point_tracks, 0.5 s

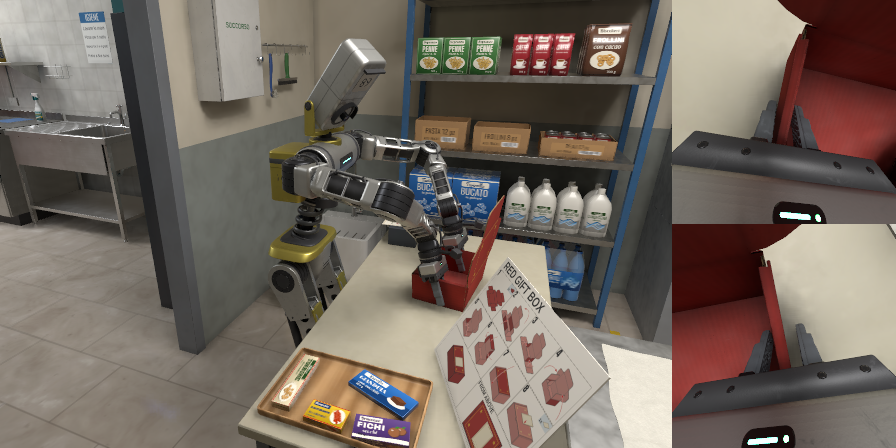R 316 223 1277, 27 96 6, -49 19 -85, 33. L 432 143 1465, 29 94 17, -52 31 -80, 22. Base. Camera 700, 0 -93 -36
0: (431.1, 259.6, 1.269)
1: (443.8, 295.3, 1.299)
2: (438.7, 301.4, 1.254)
10: (453.1, 232.0, 1.445)
11: (460.0, 267.5, 1.448)
12: (463.5, 262.6, 1.482)
base: (0.000, 0.000, 0.000)

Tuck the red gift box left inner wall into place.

0: (430.4, 264.2, 1.275)
1: (443.3, 299.8, 1.303)
2: (438.2, 305.9, 1.258)
10: (454.0, 231.9, 1.446)
11: (460.9, 267.2, 1.451)
12: (464.3, 262.4, 1.484)
